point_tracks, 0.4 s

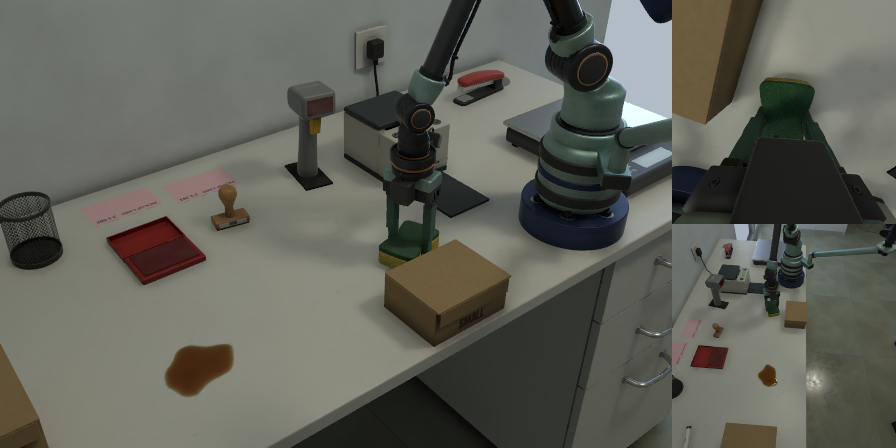R 118 33 1212, 2 83 56, -84 -29 46, 49. Camera 721, -1 -83 -55
0: (411.1, 179.2, 1.146)
1: (427.7, 250.1, 1.196)
2: (389.9, 237.2, 1.228)

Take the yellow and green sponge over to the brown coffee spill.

0: (408.7, 168.4, 1.133)
1: (425.0, 240.4, 1.184)
2: (387.9, 227.9, 1.215)
